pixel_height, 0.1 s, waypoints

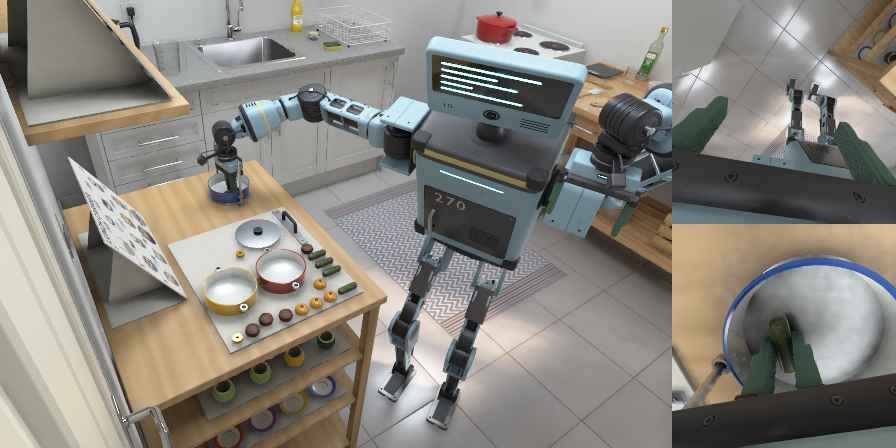R -304 944 1368, 8 99 -10, -61 13 78, 17. L 513 535 740, 0 100 0, -85 0 53, 110. Base. Camera 970, 4 62 79, 100 -6 0

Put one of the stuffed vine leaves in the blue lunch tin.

R231190026501499500507 L582217435500500500500 B500500500
